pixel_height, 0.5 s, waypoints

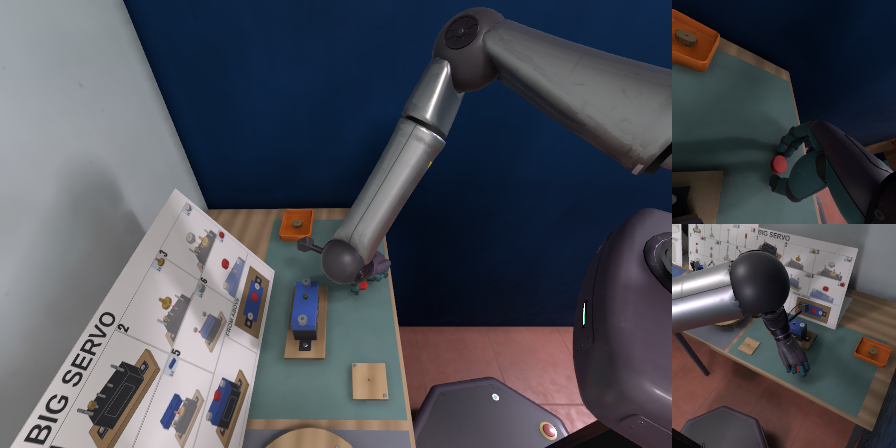R 46 601 435, 0 100 0, 50 0 87, 34, tips 15 22 125, 24 71 125, 6 71 125, -10 40 66, -21 39 60. Base. Camera 616, -2 69 73, 100 3 0

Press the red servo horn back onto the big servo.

R361282012499500500475t500508500i500492500m500491500r500500500l499500499 B500500500
